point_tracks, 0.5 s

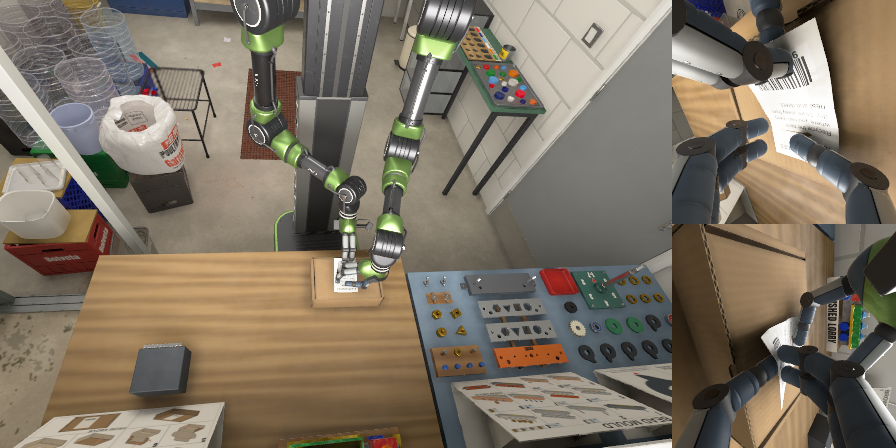R 37 119 1076, -1 100 0, 14 0 -99, 0, tips 0 -11 146, 12 3 144, -12 3 145. L 29 184 1046, -71 39 58, 68 58 44, 20, tips 0 14 141, 12 -23 147, -12 -23 147. Base. Camera 1853, 12 -55 -82
0: (346.3, 222.8, 1.076)
1: (345.5, 258.7, 1.086)
2: (346.6, 259.4, 1.066)
3: (0.000, -0.011, 0.146)
4: (0.012, 0.003, 0.144)
5: (-0.012, 0.003, 0.145)
10: (373.1, 268.5, 0.977)
11: (348.0, 283.3, 1.055)
12: (339.8, 277.1, 1.037)
13: (0.000, 0.014, 0.141)
14: (0.012, -0.023, 0.147)
15: (-0.012, -0.023, 0.147)
base: (0.000, 0.000, 0.000)

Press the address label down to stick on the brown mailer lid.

0: (346.3, 222.5, 1.073)
1: (345.5, 258.4, 1.084)
2: (346.6, 259.2, 1.065)
10: (371.7, 269.0, 0.984)
11: (349.1, 285.1, 1.067)
12: (336.3, 275.4, 1.039)
13: (0.000, 0.037, 0.148)
14: (0.012, -0.023, 0.146)
15: (-0.012, -0.023, 0.146)
base: (0.000, 0.000, -0.001)
